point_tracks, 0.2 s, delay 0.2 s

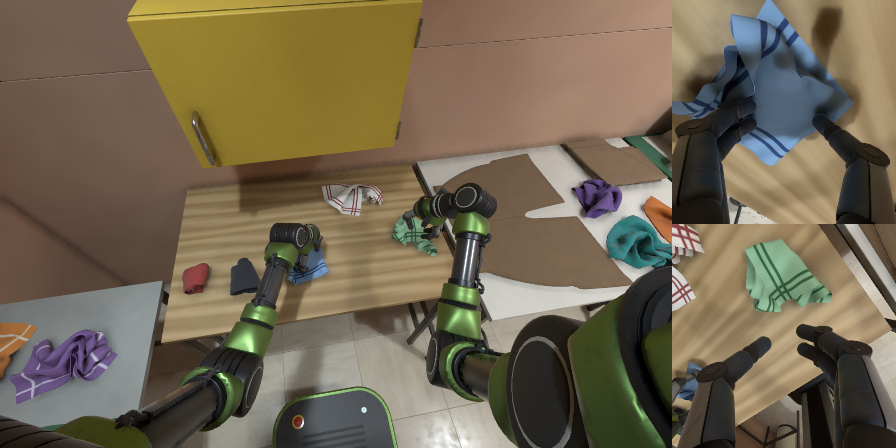R 251 16 877, -2 43 90, 88 44 -19, 28, tips 0 -23 146, 12 22 147, -12 22 147. L -86 113 969, 1 58 81, 52 -70 49, 62, tips 0 41 145, 12 -38 146, -12 -38 147. Base. Head -9 54. Camera 1654, 0 -58 -82
0: (430.1, 209.6, 0.769)
1: (410.3, 224.9, 0.881)
2: (424.9, 231.8, 0.872)
3: (0.000, -0.023, 0.146)
4: (0.012, 0.022, 0.147)
5: (-0.012, 0.022, 0.147)
10: (306.2, 237.4, 0.871)
11: (316.0, 247.7, 0.989)
12: (302.3, 266.1, 0.949)
13: (0.000, 0.041, 0.145)
14: (0.012, -0.038, 0.146)
15: (-0.012, -0.038, 0.147)
base: (0.000, 0.000, 0.000)
head: (-0.152, 0.951)

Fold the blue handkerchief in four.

0: (430.0, 209.5, 0.769)
1: (410.2, 224.8, 0.882)
2: (424.9, 231.8, 0.872)
10: (305.5, 238.9, 0.872)
11: (317.1, 246.9, 0.995)
12: (299.9, 270.0, 0.944)
13: (0.000, 0.050, 0.145)
14: (0.012, -0.050, 0.147)
15: (-0.012, -0.050, 0.146)
base: (0.000, 0.000, -0.001)
head: (-0.152, 0.949)
